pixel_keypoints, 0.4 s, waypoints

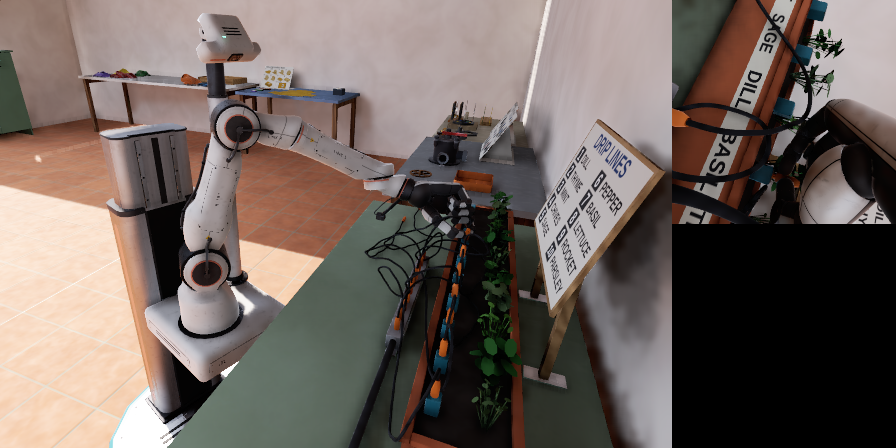R 353 34 1057, 50 71 -50, 83 -23 51, 0, tips 21 54 154, 27 79 158, 9 64 89, -14 61 79, -31 59 72. Base. Camera 1420, 3 -90 -43

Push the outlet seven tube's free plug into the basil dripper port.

R603466495628515493635511497t503494500i500506498m499498515r500497508l501497511 B500500500
